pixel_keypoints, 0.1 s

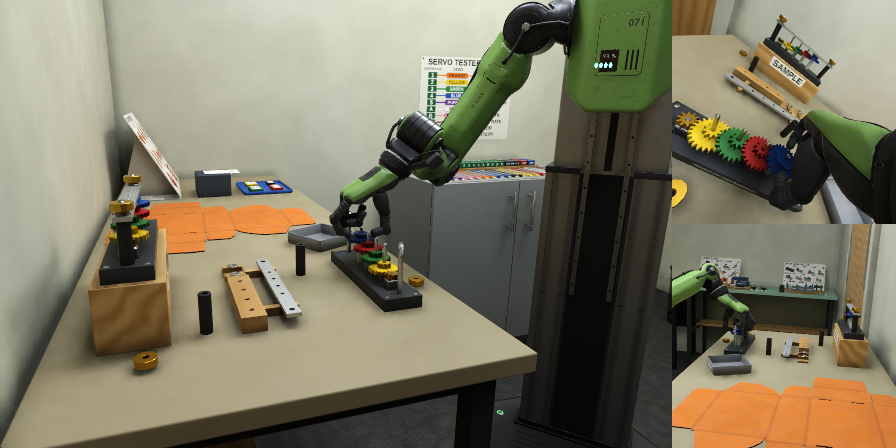R 45 28 910, -6 96 27, -97 1 -24, 23, tips 16 20 106, 17 73 108, 7 44 73, -10 40 65. Base. Camera 312, 0 -97 -24

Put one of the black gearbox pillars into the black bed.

R528426500533521499513521501t500500500i500500500m500500501r500500500 B500500500
